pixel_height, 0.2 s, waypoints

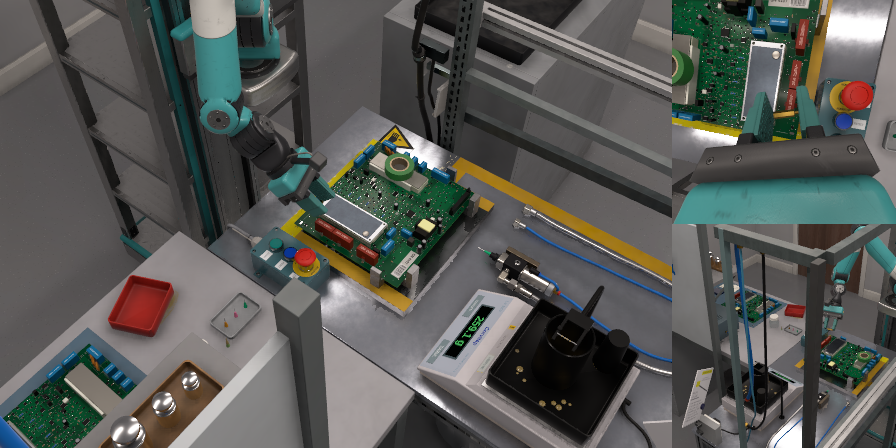R -47 1094 908, 64 73 -25, -36 0 -93, 30. Camera 1210, -1 79 62, 100 2 0

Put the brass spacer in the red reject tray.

R271216123500516501491
